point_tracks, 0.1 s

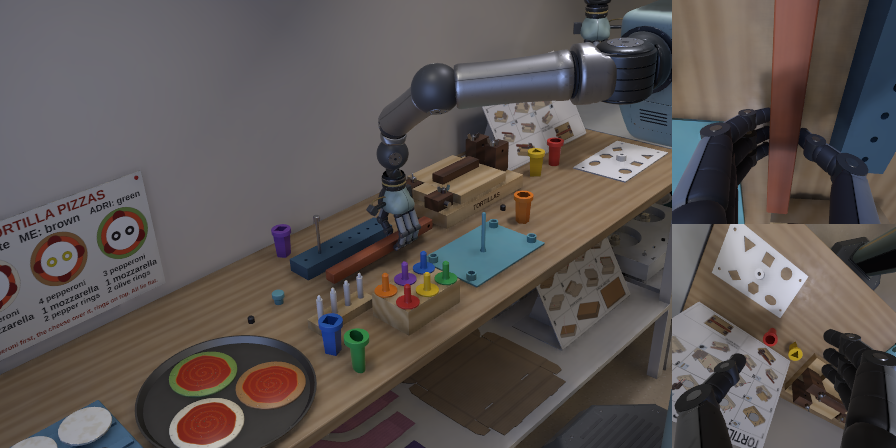R 729 -445 2053, 8 88 47, -14 48 -87, 90, tips 0 -54 145, 23 53 146, 0 53 146, -23 53 147. L 155 37 1829, 8 88 47, -66 -30 69, 24, tips 0 21 144, 23 -20 146, 0 -20 147, -23 -20 146. Base. Camera 949, -8 -88 -47
0: (594.3, 24.8, 1.997)
1: (587.3, 61.7, 2.101)
2: (593.7, 73.0, 2.006)
3: (0.000, -0.054, 0.145)
4: (0.023, 0.053, 0.146)
5: (0.000, 0.053, 0.146)
6: (-0.023, 0.053, 0.147)
10: (393.7, 195.1, 1.773)
11: (389.7, 234.8, 1.844)
12: (402.1, 240.3, 1.814)
13: (0.000, 0.021, 0.144)
14: (0.023, -0.020, 0.146)
15: (0.000, -0.020, 0.147)
16: (-0.023, -0.020, 0.146)
base: (0.000, 0.000, 0.000)

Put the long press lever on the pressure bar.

0: (594.5, 24.8, 1.996)
1: (587.6, 61.7, 2.100)
2: (593.9, 72.9, 2.005)
5: (0.000, 0.054, 0.146)
6: (-0.023, 0.052, 0.147)
10: (394.9, 177.5, 1.758)
11: (392.9, 219.1, 1.824)
12: (401.2, 222.6, 1.804)
13: (0.000, -0.004, 0.132)
14: (0.023, -0.006, 0.141)
15: (0.000, -0.005, 0.142)
16: (-0.023, -0.006, 0.141)
